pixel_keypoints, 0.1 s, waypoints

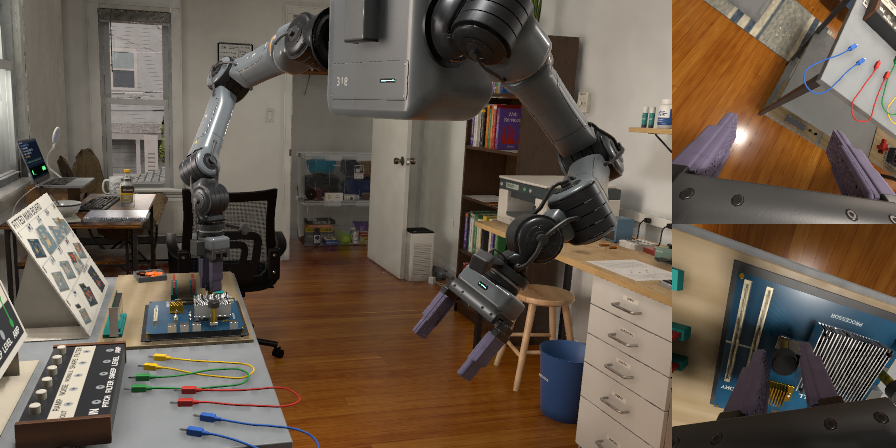R -302 146 1523, -3 98 18, 67 16 -72, 33. L 160 184 931, -62 79 5, -50 -44 74, 94. Camera 517, 3 -98 -18

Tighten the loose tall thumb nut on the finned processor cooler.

R374516500363587490385589510 L658589501584652499633719500
